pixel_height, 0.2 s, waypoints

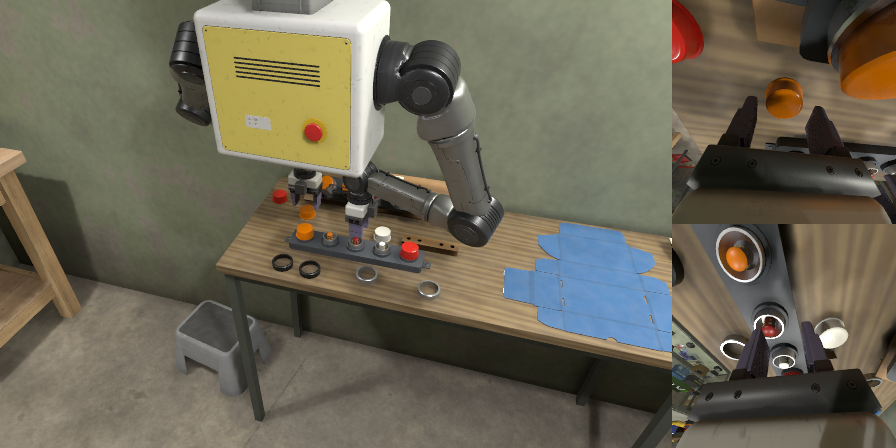R 57 836 1071, -1 100 0, 36 0 93, 41. L -103 861 1242, 0 100 0, 95 0 -33, 61. Base. Camera 914, -1 61 79, 100 1 0

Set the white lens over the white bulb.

R369223074500498499519 L306201053 B500500500
